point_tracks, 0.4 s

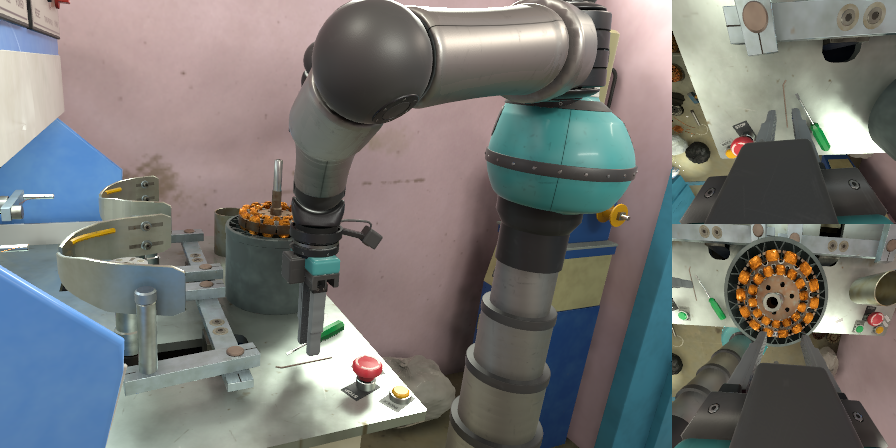R -59 -66 899, -16 95 26, -36 -30 88, 50. L -39 166 690, -8 95 29, -43 -30 85, 22. Camera 1218, 8 -96 -29
0: (312.9, 122.6, 0.868)
1: (308.9, 192.3, 0.868)
2: (297.5, 183.3, 0.930)
10: (313.2, 261.0, 0.655)
11: (302.2, 332.0, 0.708)
12: (313.6, 347.0, 0.672)

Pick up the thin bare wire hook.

0: (312.4, 123.7, 0.869)
1: (308.7, 193.3, 0.869)
2: (297.1, 184.4, 0.931)
10: (313.5, 264.2, 0.657)
11: (303.2, 335.9, 0.707)
12: (313.5, 349.0, 0.676)
